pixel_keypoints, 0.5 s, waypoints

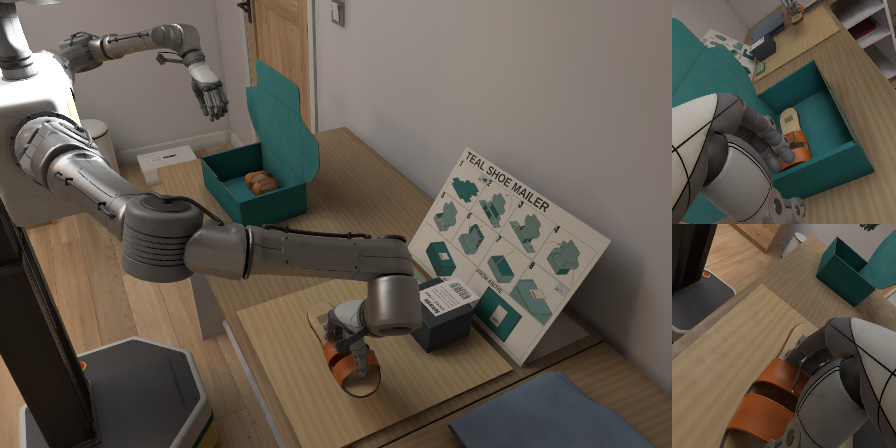R 20 239 982, 0 82 57, -48 -50 72, 66, tips 12 9 134, 25 98 137, 6 84 135, -11 93 131. L -378 -330 1627, 6 85 52, -66 -35 66, 35, tips 14 -25 134, 25 -76 135, 6 -77 135, -11 -77 131. Base. Camera 857, 0 -82 -57

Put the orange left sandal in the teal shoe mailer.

R495548548505639553488605539t497519499i500493500m500491499r500496500 L366275500368331502380338498t500500500m500501500 B500500500
